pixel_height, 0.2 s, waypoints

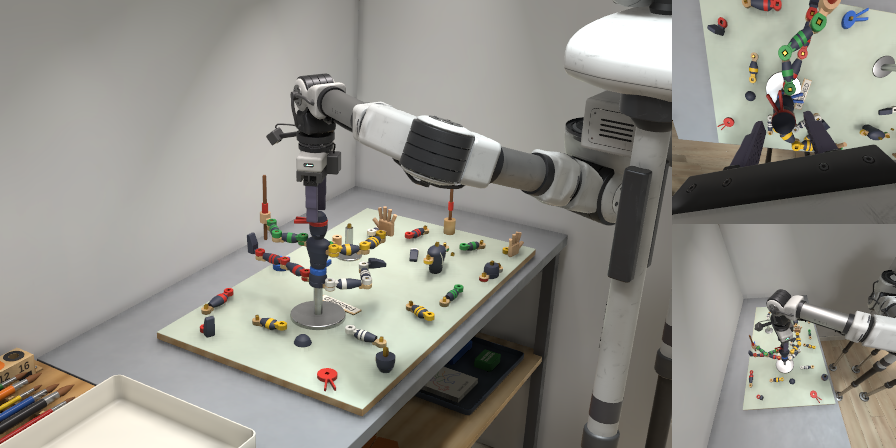R -30 619 1556, 1 100 0, 21 0 98, 54. Base. Camera 866, 0 38 92, 100 -1 0

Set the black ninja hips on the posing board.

R320198265500505500500 B500500500
